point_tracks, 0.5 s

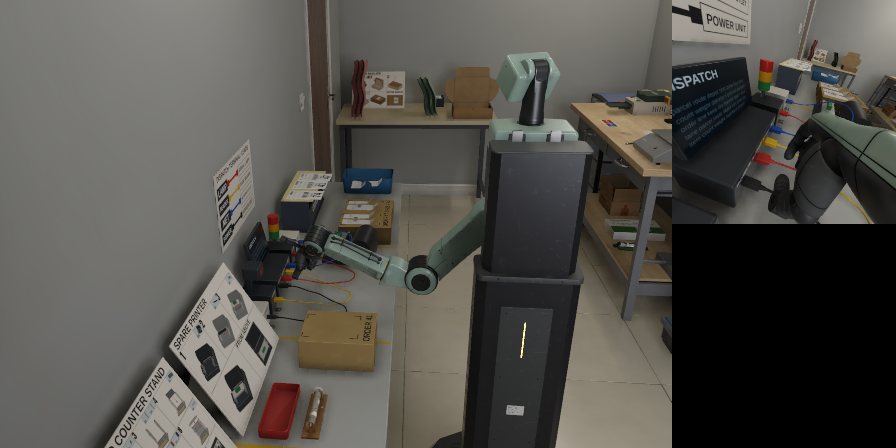R -136 171 2045, -35 81 47, 18 -43 88, 14, tips 22 33 129, 23 81 131, 8 52 87, -13 50 76. Base. Camera 1059, -3 -91 -40
0: (307.3, 244.8, 1.989)
1: (294.8, 274.7, 2.030)
2: (297.1, 269.7, 2.060)
3: (0.022, 0.033, 0.129)
4: (0.023, 0.081, 0.131)
5: (0.008, 0.052, 0.087)
6: (-0.013, 0.050, 0.076)
base: (0.000, 0.000, 0.000)

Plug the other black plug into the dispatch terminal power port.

0: (328.4, 228.9, 2.023)
1: (316.2, 260.0, 2.055)
2: (317.0, 255.5, 2.086)
3: (0.022, 0.033, 0.128)
4: (0.023, 0.080, 0.131)
5: (0.008, 0.052, 0.089)
6: (-0.013, 0.048, 0.080)
